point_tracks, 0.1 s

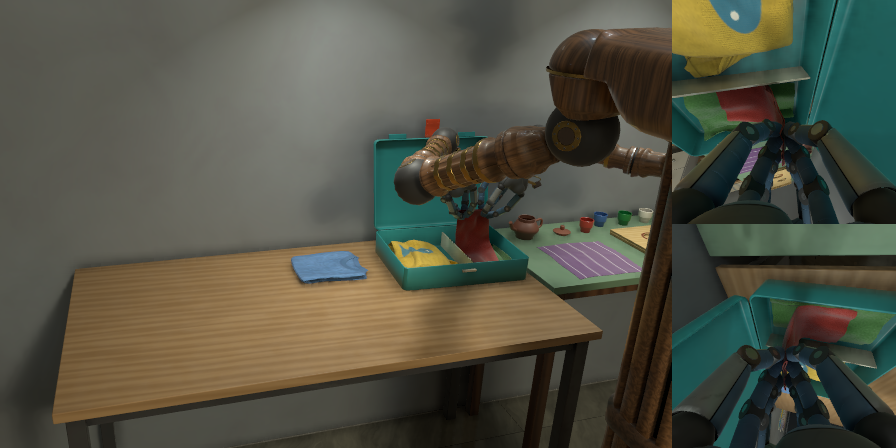R 487 -44 2107, -46 77 44, -45 22 -87, 6, tips 0 -11 179, 13 3 180, 1 14 180, -11 -1 179. L 405 -39 2088, 30 72 62, -81 -15 57, 5, tips 0 11 179, 13 -3 180, 1 -13 180, -12 1 179. Base. Camera 872, 3 -93 -37
0: (506.7, 179.7, 2.055)
1: (486.3, 208.7, 2.119)
2: (484.4, 210.3, 2.096)
3: (0.000, -0.011, 0.179)
4: (0.013, 0.003, 0.180)
5: (0.001, 0.014, 0.180)
6: (-0.011, -0.001, 0.179)
10: (454.3, 182.2, 2.014)
11: (457.7, 210.2, 2.095)
12: (464.9, 211.3, 2.081)
13: (0.000, 0.011, 0.179)
14: (0.013, -0.003, 0.180)
15: (0.001, -0.013, 0.180)
16: (-0.012, 0.001, 0.179)
base: (0.000, 0.000, 0.000)

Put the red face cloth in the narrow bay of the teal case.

0: (505.9, 182.8, 2.062)
1: (485.4, 211.7, 2.123)
2: (483.9, 213.0, 2.106)
3: (0.000, -0.005, 0.176)
4: (0.008, 0.000, 0.177)
5: (0.000, 0.008, 0.177)
6: (-0.005, 0.000, 0.176)
10: (453.4, 185.3, 2.020)
11: (457.5, 213.1, 2.101)
12: (463.2, 214.0, 2.089)
13: (0.000, 0.005, 0.176)
14: (0.007, 0.000, 0.177)
15: (0.000, -0.007, 0.177)
16: (-0.006, 0.000, 0.176)
